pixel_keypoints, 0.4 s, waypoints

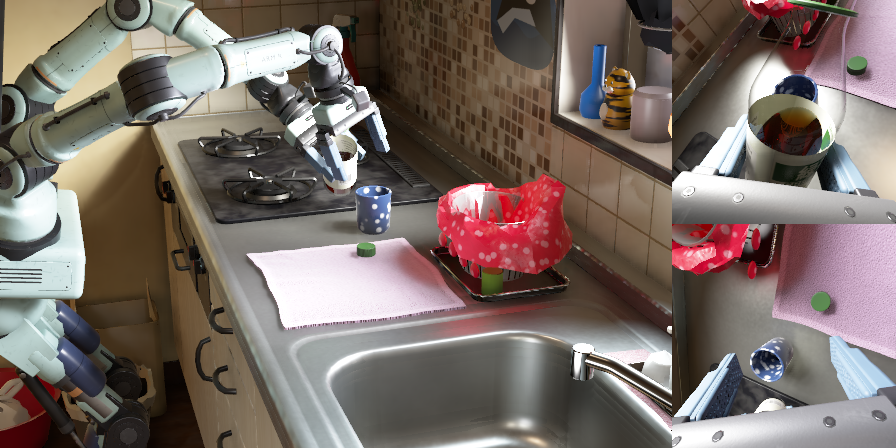R 44 -116 1884, 33 84 43, -72 52 -46, 94. L 17 -117 2042, 67 72 -16, -72 58 -38, 66. Camera 706, -2 -94 -34

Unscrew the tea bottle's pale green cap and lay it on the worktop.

R491288501543346499498401505 L484338506512425528539383519
